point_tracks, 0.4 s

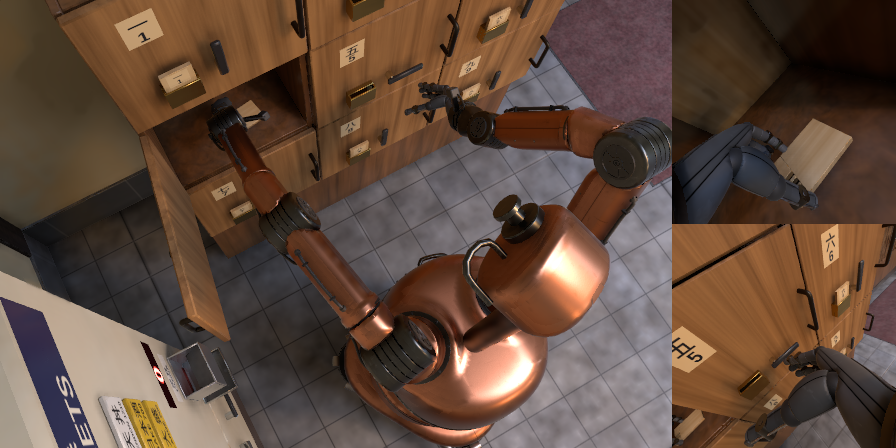R 175 -273 1394, -88 -5 48, 38 -67 63, 81, tips 13 -10 103, 18 89 104, 3 90 105, -11 90 102. L -257 -262 1605, 11 25 96, 48 83 -27, 41, tips 12 1 106, 13 -67 105, 5 -38 53, -9 -36 48. Camera 1471, -1 -30 -95
0: (468.6, 95.7, 1.337)
1: (407.9, 111.1, 1.362)
2: (422.0, 85.8, 1.426)
3: (0.013, -0.010, 0.103)
4: (0.018, 0.089, 0.104)
5: (0.003, 0.090, 0.105)
6: (-0.011, 0.090, 0.102)
10: (219.4, 98.1, 1.489)
11: (238.5, 128.6, 1.596)
12: (227.9, 109.4, 1.613)
13: (0.012, 0.001, 0.106)
14: (0.013, -0.067, 0.105)
15: (0.005, -0.038, 0.053)
16: (-0.009, -0.036, 0.048)

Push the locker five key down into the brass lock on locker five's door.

0: (468.7, 95.7, 1.337)
1: (407.9, 111.0, 1.362)
2: (422.0, 85.8, 1.426)
10: (228.9, 98.0, 1.488)
11: (235.7, 130.0, 1.595)
12: (232.0, 114.1, 1.609)
13: (0.012, -0.018, 0.107)
14: (0.015, -0.047, 0.101)
15: (0.005, -0.038, 0.052)
16: (-0.009, -0.035, 0.048)
